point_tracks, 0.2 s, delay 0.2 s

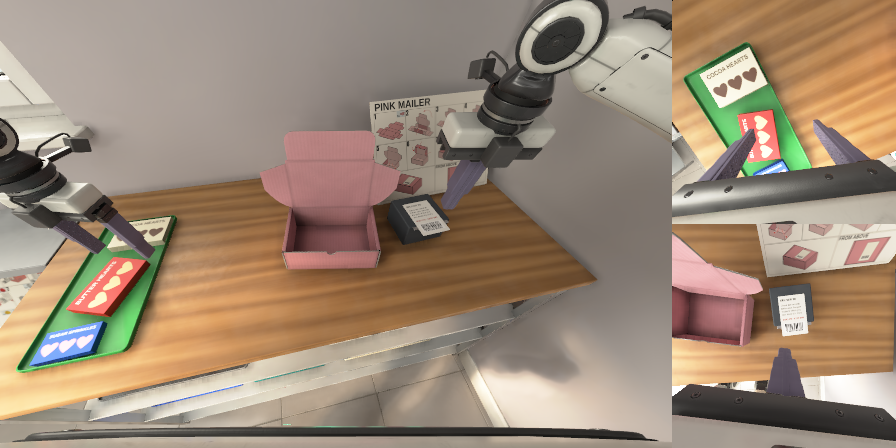R 220 -45 435, 0 56 83, 100 0 0, 0. L -457 52 476, 1 65 76, 99 7 -8, 106. Base. Head 0 48. Camera 1355, 0 -67 -74
0: (482.0, 148.0, 0.336)
1: (443.3, 199.9, 0.435)
2: (453.6, 199.9, 0.435)
10: (68.1, 208.3, 0.385)
11: (147.7, 250.0, 0.472)
12: (93.0, 245.1, 0.481)
base: (0.000, 0.000, 0.000)
head: (-0.001, 0.839)

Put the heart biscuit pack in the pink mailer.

0: (481.8, 148.1, 0.336)
1: (443.2, 200.0, 0.435)
2: (453.5, 199.9, 0.435)
10: (28.0, 227.9, 0.383)
11: (113.9, 267.8, 0.468)
12: (58.6, 262.6, 0.476)
head: (-0.002, 0.837)
